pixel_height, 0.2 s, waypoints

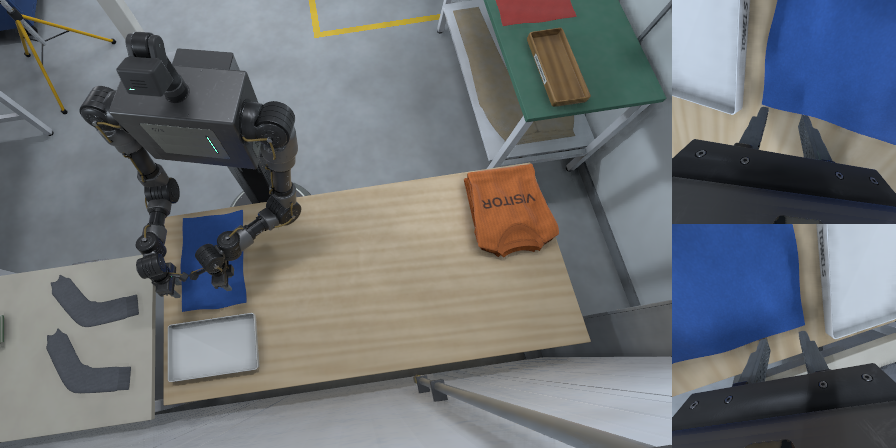R -674 1475 248, 3 98 -21, 13 -22 -97, 41. L -480 1476 275, 3 98 -21, -13 21 97, 43. Base. Camera 1590, -5 95 32, 100 5 0

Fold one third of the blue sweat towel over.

R178291105504499501501 L230283104504500501500
